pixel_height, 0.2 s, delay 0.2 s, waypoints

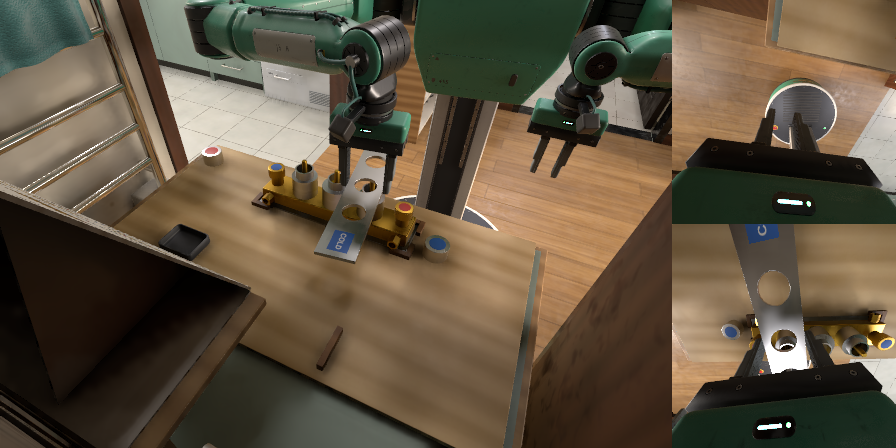R 53 403 514, 1 100 -2, -95 1 30, 59. L 400 442 609, 0 100 0, -90 0 43, 26. Camera 560, 1 70 72, 100 -1 0

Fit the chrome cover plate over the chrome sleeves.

R340163147500607499491 L545167118500501500500
